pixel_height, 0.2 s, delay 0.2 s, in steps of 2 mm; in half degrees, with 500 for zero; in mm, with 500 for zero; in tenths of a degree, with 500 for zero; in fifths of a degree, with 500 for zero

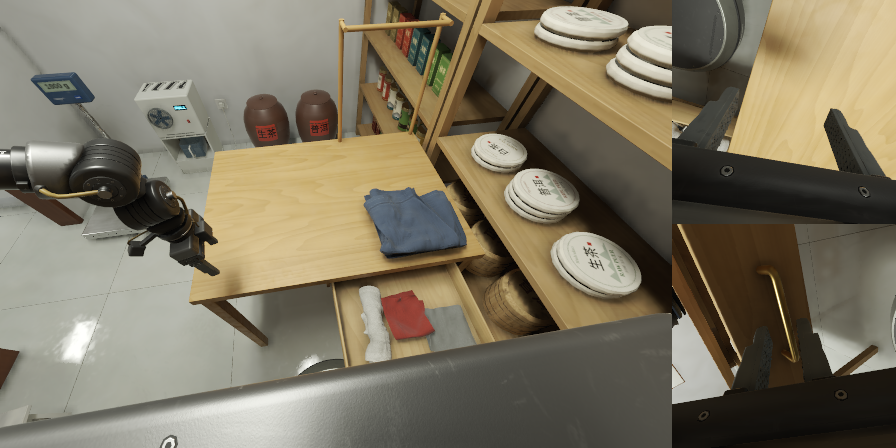R 255 769 -2, -13 55 83, 9 84 -54, 25. L -307 543 293, 13 99 5, -31 0 95, 81. Base. Head -9 54. Camera 1503, 0 81 58, 100 0 0

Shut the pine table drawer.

R435399366500500500500 L212255480 B500500500 E499500
